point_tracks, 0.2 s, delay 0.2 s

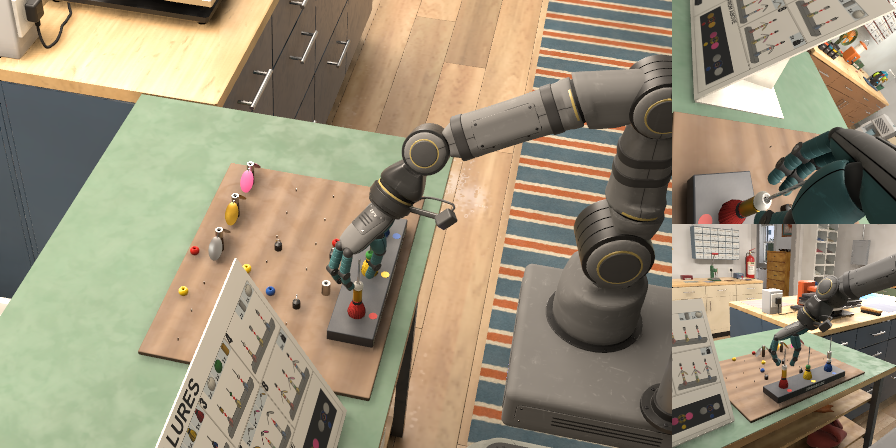R 33 75 1595, -2 74 67, -89 30 -36, 23, tips 13 21 104, 21 57 106, 6 57 105. Base. Camera 1232, 3 -74 -67
0: (361.0, 213.3, 1.514)
1: (370.7, 270.6, 1.602)
2: (344.5, 280.0, 1.587)
3: (0.013, 0.021, 0.104)
4: (0.021, 0.057, 0.106)
5: (0.006, 0.057, 0.105)
base: (0.000, 0.000, 0.000)

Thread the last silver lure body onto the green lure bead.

0: (345.0, 189.2, 1.524)
1: (353.1, 245.4, 1.616)
2: (331.8, 259.5, 1.592)
3: (0.013, 0.022, 0.104)
